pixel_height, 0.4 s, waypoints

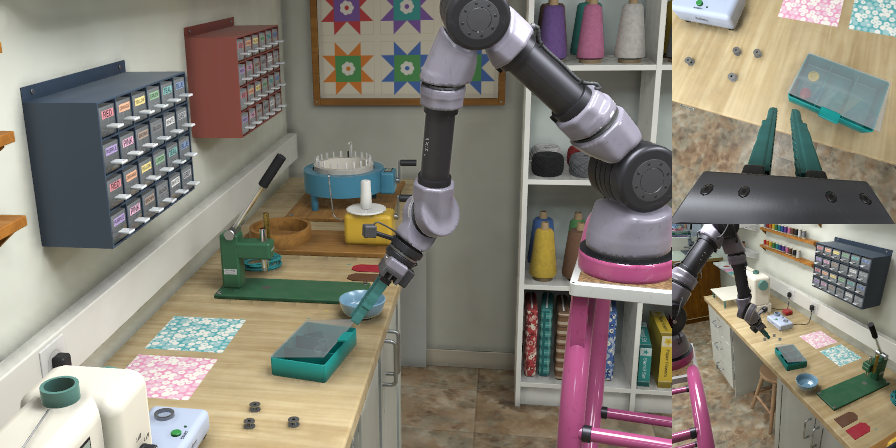R 22 658 1529, -60 80 -10, -1 12 99, 18. Camera 801, -1 29 96, 100 3 0

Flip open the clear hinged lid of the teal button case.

R372327089515542510500
